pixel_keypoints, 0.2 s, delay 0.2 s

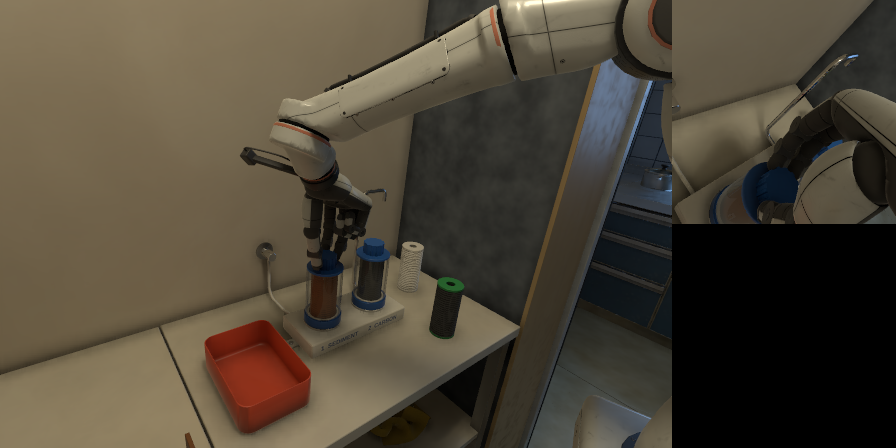R -22 62 754, -6 93 36, 44 -29 85, 33, tips 23 37 176, 35 91 177, 8 93 178, -14 59 80, -31 59 73. Base. Camera 1326, 6 -93 -37

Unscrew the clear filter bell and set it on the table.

R492459499492550507487538493t500543484i496482494m499479491r499501499l500500499 B500500500
